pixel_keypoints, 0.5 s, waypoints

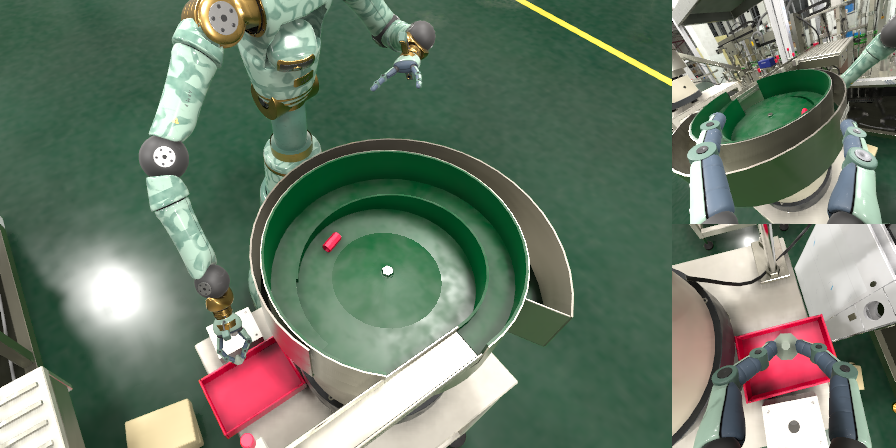R -202 273 927, 24 93 28, -93 30 -22, 11, tips 0 -9 96, 0 12 96. L 122 -280 911, -38 78 -49, -86 -9 51, 83, tips 0 50 96, 0 -49 97. Camera 1119, -1 -60 -80

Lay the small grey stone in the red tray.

R397659614417722610409727613t500513494i500480490 L569313600533365603575364609
